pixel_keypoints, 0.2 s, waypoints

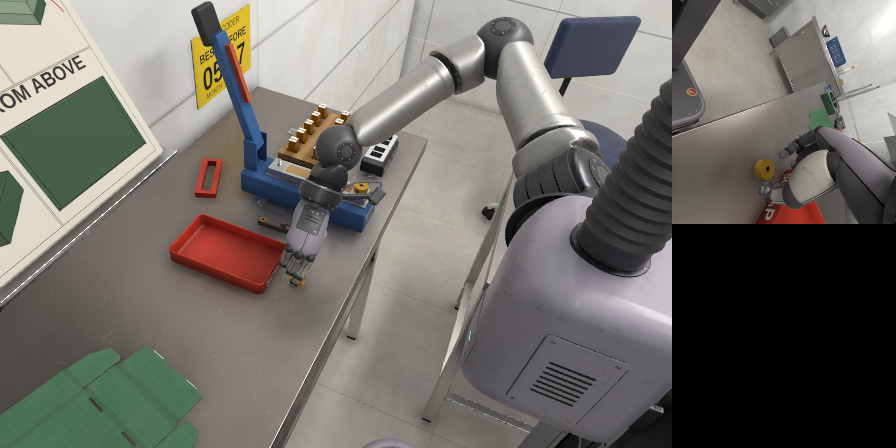R -59 72 802, -30 65 69, -23 66 -72, 23, tips 12 15 104, 13 64 106, 6 37 62, -9 34 56. Base. Camera 645, 10 -72 -69

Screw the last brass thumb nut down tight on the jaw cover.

R482506518465565513458590519t500503500i500494500m500500500r500500500
